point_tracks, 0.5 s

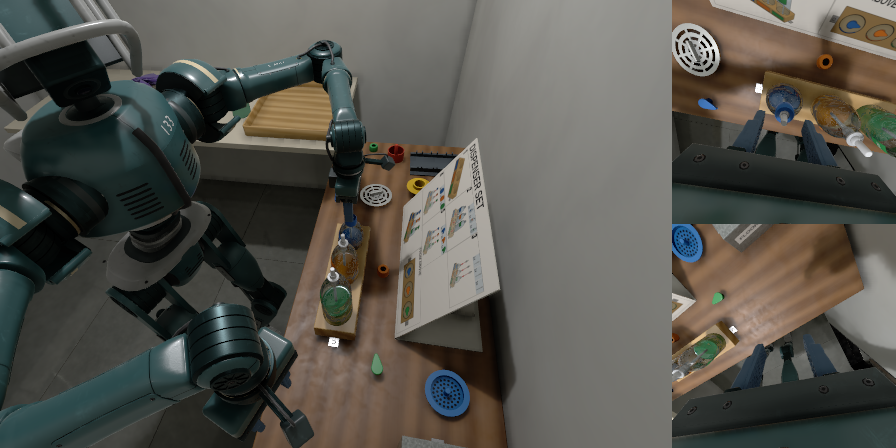R -92 248 479, 6 65 76, -49 68 -54, 52. L 36 -39 839, 6 65 76, -17 75 -63, 52. Base. Camera 1624, -5 -65 -76
0: (247.8, 373.5, 0.387)
1: (284.2, 376.5, 0.498)
2: (253.3, 426.2, 0.459)
10: (348.2, 169.5, 0.748)
11: (347.5, 218.0, 0.816)
12: (351.7, 196.7, 0.862)
base: (0.000, 0.000, 0.000)

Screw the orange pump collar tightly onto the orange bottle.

0: (248.0, 373.7, 0.388)
1: (284.4, 376.6, 0.498)
2: (253.5, 426.3, 0.459)
10: (351.5, 159.5, 0.717)
11: (361.5, 208.7, 0.787)
12: (344.2, 191.0, 0.828)
